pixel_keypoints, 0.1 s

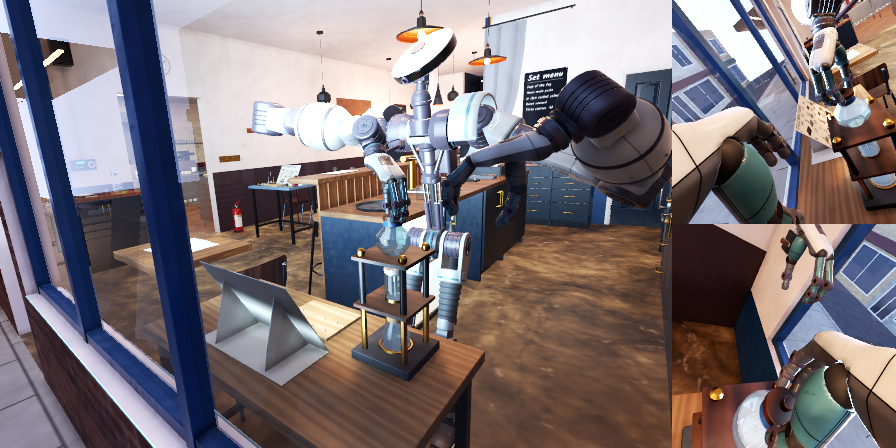R 155 -26 962, 6 98 20, 20 18 -96, 48, tips 22 21 153, 34 90 154, 9 90 154. L 279 -24 696, -18 93 31, 91 28 -30, 71, tips 21 -12 153, 34 -103 155, 9 -103 154. Base. Camera 1338, -6 -97 -22

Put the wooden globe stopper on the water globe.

R554418500551481504561487496t500498500i500502500m500502500 L660390500666490499615470501t500500500i500500500m500500500 B500500500
